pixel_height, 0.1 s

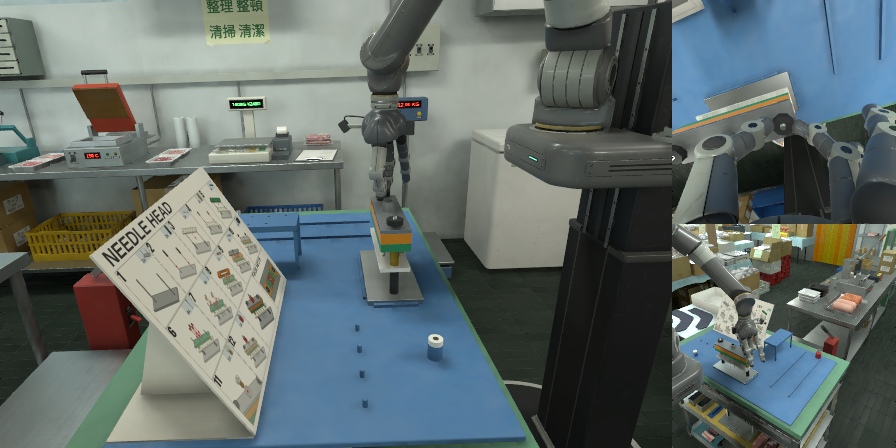R 100 269 940, 0 100 0, 34 0 94, 24, tips 0 -26 175, 30 107 170, 0 21 177, -30 105 171. Base. Camera 458, -1 35 94, 100 3 0

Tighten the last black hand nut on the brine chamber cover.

R383186190500553500485t500516495i500492504m500476490r500494503 B500500500
